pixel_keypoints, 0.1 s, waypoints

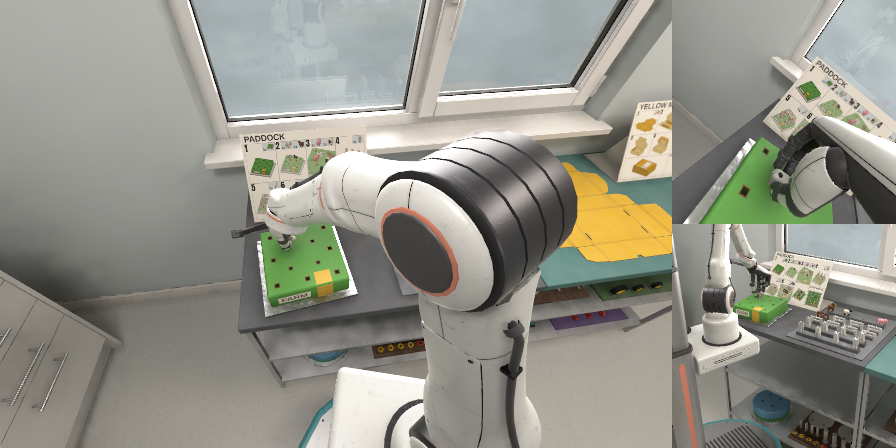R -153 47 843, -1 65 76, -27 -74 62, 19, tips 22 45 176, 33 85 178, 9 85 178, -15 61 79, -31 60 72. Base. Camera 783, 0 -65 -76

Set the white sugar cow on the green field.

R442481501449527506447518495t500509498i499495499m500497498r500501500l501499500 B500500500
